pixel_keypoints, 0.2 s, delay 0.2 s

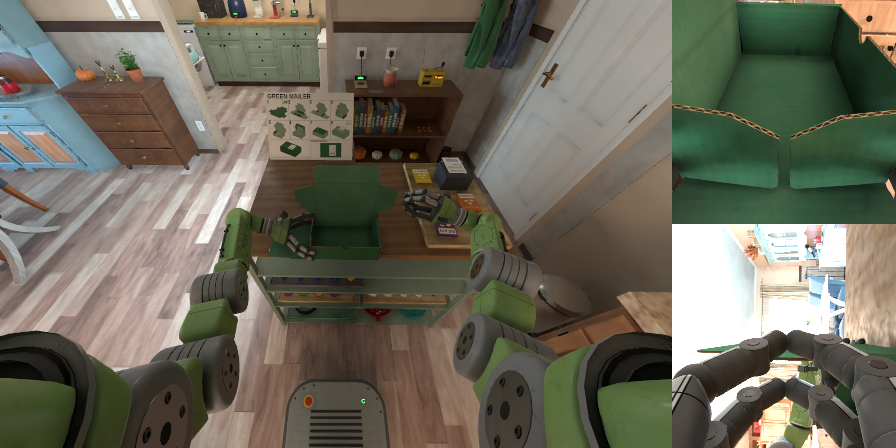R 240 -83 749, -92 -36 16, -10 60 79, 0, tips 18 -4 146, 18 8 146, -18 6 147, -18 -6 147. L -76 43 801, 95 20 24, -1 77 -63, 126, tips 19 80 142, 18 -80 142, -18 -79 143, -18 81 142. Base. Head 0 50. Camera 1577, 0 -64 -77

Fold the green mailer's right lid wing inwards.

R596481500561459503559465503t500504499i500496498m500494498r500506497 L444507501477543501479493501t500467508i500549508m500556506r500443507 E500500
